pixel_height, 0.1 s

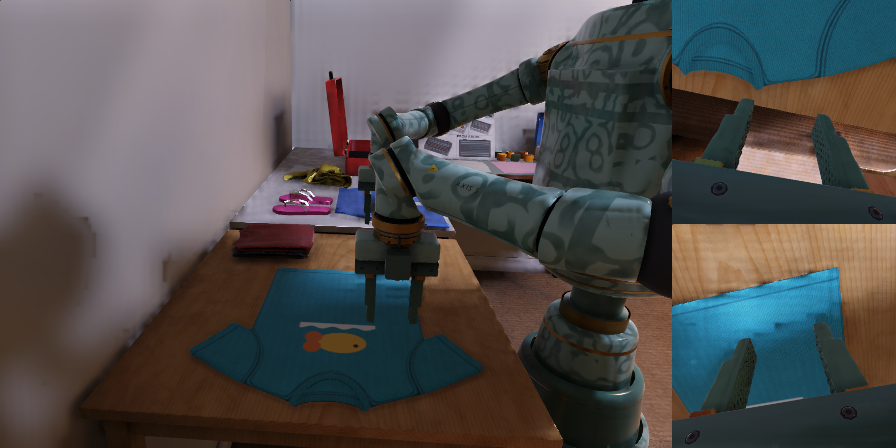R 111 330 910, 0 100 0, 100 0 -6, 50. L 88 333 519, 1 100 0, 100 -1 -6, 50. Base. Camera 485, 1 35 94, 100 -2 0

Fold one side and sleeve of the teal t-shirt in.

R379226136500500500500 L390323133500500500500
